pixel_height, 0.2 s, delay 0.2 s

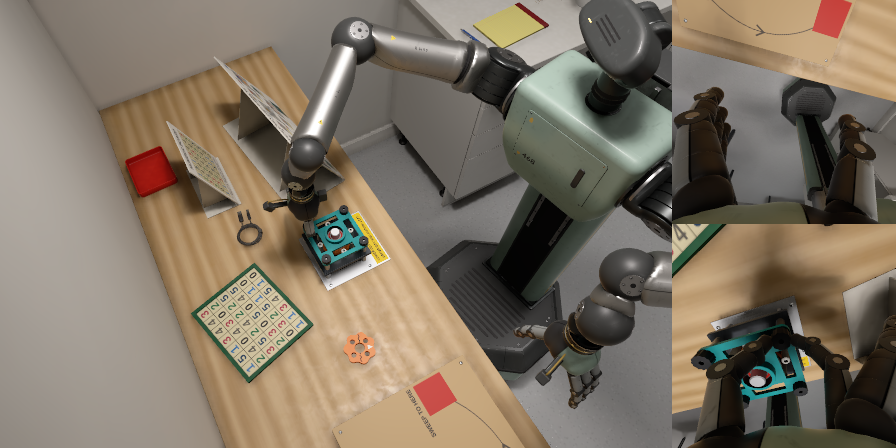R -116 1101 664, -1 100 5, -27 -5 96, 19, tips 0 -22 145, 23 103 128, 0 14 147, -23 104 128. L 367 945 256, 0 100 0, -60 0 80, 126, tips 0 76 145, 23 -74 147, 0 -74 147, -23 -74 147. Base. Camera 1222, -3 86 51, 100 4 0

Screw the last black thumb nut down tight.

R307223120500611500486t500504499i500500500m500494498r500500500 L550361276 B500500500
